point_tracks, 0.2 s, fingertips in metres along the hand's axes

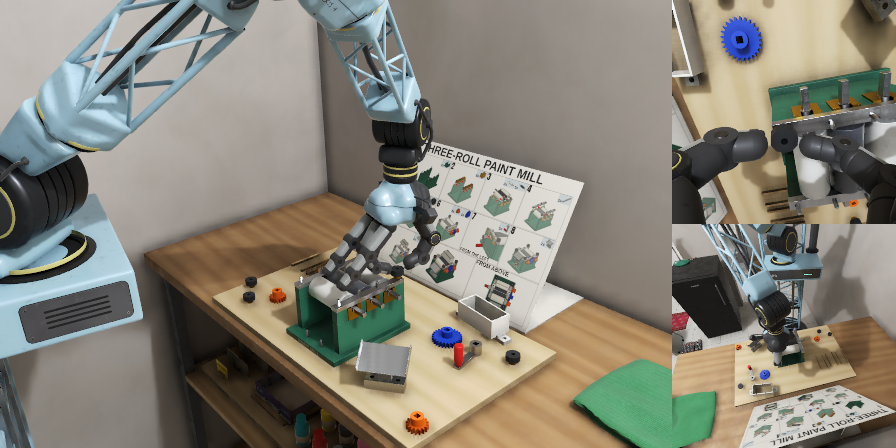R 113 83 1223, 1 92 39, -90 17 -39, 26, tips 0 -26 158, 30 124 157, 0 23 160, -30 125 157. Base. Camera 720, -6 -91 -41
0: (398.2, 207.3, 1.176)
1: (407.3, 265.5, 1.232)
2: (385.5, 270.5, 1.214)
3 thumb: (0.000, -0.026, 0.158)
4 index: (0.030, 0.124, 0.157)
5 middle: (0.000, 0.023, 0.160)
6 ring: (-0.030, 0.125, 0.157)
base: (0.000, 0.000, 0.000)

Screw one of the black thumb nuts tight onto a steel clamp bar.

0: (398.3, 207.2, 1.176)
1: (406.5, 265.7, 1.231)
2: (386.5, 270.2, 1.215)
3 thumb: (0.000, -0.024, 0.160)
4 index: (0.030, 0.125, 0.157)
5 middle: (0.000, 0.021, 0.161)
6 ring: (-0.030, 0.126, 0.156)
